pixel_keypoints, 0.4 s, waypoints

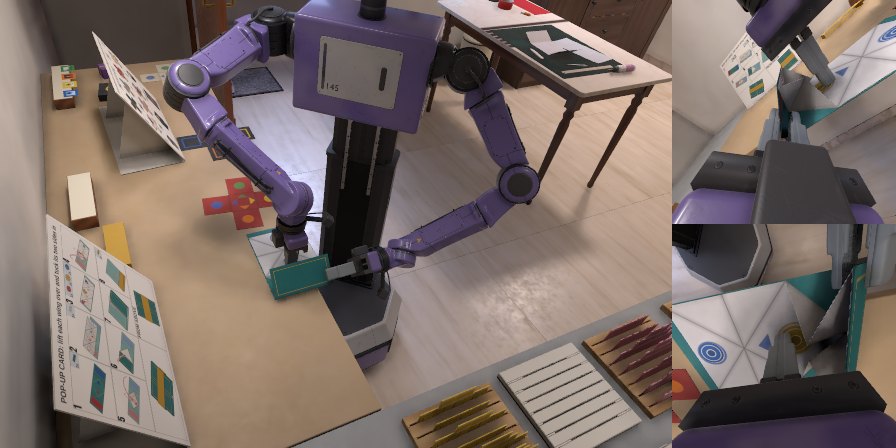R -114 96 1228, -8 73 67, 41 64 -65, 0. L -17 125 1195, -91 23 -36, -32 18 93, 16. Base. Camera 1726, 8 -73 -68

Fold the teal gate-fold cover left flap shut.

R455506503453553503456561503 L536555502492575499495573505 B500500500
